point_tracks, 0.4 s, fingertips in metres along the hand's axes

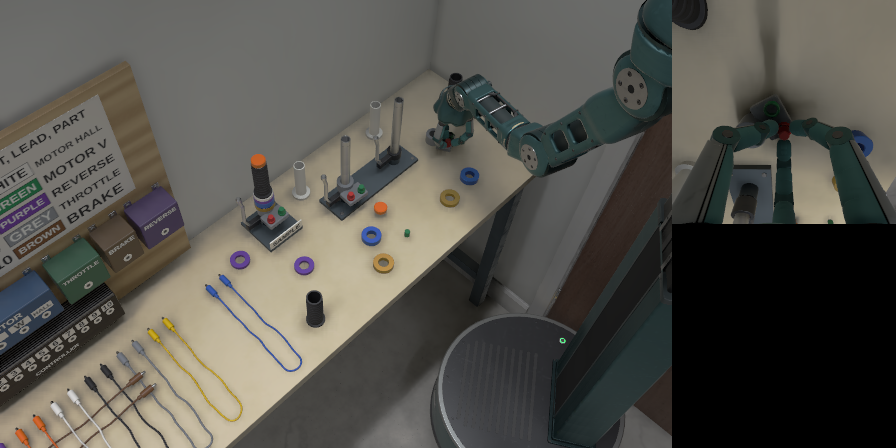R 285 -214 1738, 0 57 82, 24 79 -56, 17, tips 0 -17 152, 14 8 152, -14 8 152. Base. Camera 1338, -1 -57 -82
0: (453.8, 105.0, 1.640)
1: (444.7, 133.5, 1.748)
2: (449.6, 144.1, 1.728)
3 thumb: (0.000, -0.017, 0.152)
4 index: (0.014, 0.008, 0.152)
5 middle: (-0.014, 0.008, 0.152)
base: (0.000, 0.000, 0.000)

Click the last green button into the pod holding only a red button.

0: (454.5, 103.1, 1.632)
1: (445.1, 131.5, 1.741)
2: (450.3, 142.8, 1.720)
3 thumb: (0.000, -0.018, 0.152)
4 index: (0.015, 0.009, 0.152)
5 middle: (-0.015, 0.009, 0.153)
base: (0.000, 0.000, 0.001)
